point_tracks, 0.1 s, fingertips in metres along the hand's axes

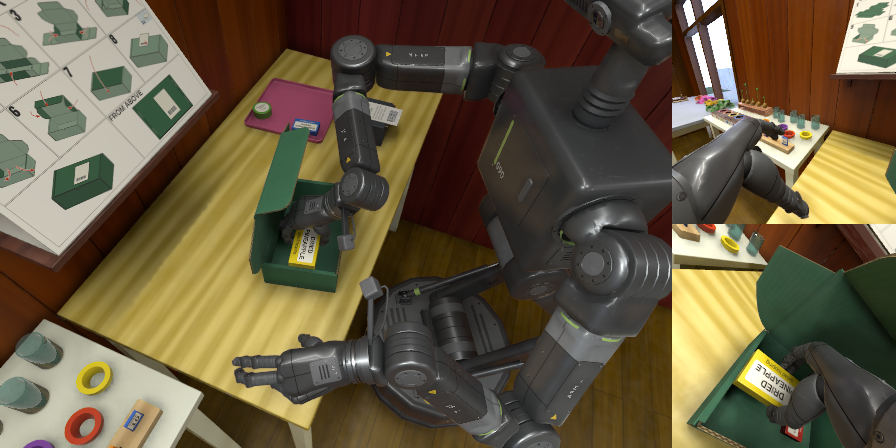R -66 34 902, -6 51 86, -99 -14 2, 53, tips 15 12 125, 24 80 125, 7 79 125, -10 43 56, -22 42 51. L -100 206 650, -61 9 79, 77 -20 61, 96, tips 15 12 123, 24 -106 124, 6 -106 126, -10 -40 66, -21 -39 59. Base. Camera 852, 4 -58 -81
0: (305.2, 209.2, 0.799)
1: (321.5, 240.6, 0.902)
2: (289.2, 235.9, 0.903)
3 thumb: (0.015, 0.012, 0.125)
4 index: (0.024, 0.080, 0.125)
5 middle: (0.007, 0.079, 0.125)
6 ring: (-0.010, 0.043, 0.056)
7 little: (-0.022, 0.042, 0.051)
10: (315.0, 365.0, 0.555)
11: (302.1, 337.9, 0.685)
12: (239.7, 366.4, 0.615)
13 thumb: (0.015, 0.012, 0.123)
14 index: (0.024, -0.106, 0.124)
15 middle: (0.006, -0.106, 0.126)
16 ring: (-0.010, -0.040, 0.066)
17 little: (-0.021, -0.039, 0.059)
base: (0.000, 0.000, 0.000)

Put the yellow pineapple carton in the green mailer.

0: (305.4, 220.9, 0.832)
1: (317.7, 249.7, 0.934)
2: (292.9, 246.1, 0.935)
3 thumb: (0.015, 0.024, 0.124)
4 index: (0.023, 0.075, 0.125)
5 middle: (0.006, 0.072, 0.124)
7 little: (-0.021, 0.041, 0.052)
10: (315.1, 364.3, 0.555)
11: (302.1, 337.3, 0.685)
12: (239.7, 365.7, 0.615)
16 ring: (-0.010, -0.041, 0.066)
17 little: (-0.021, -0.039, 0.060)
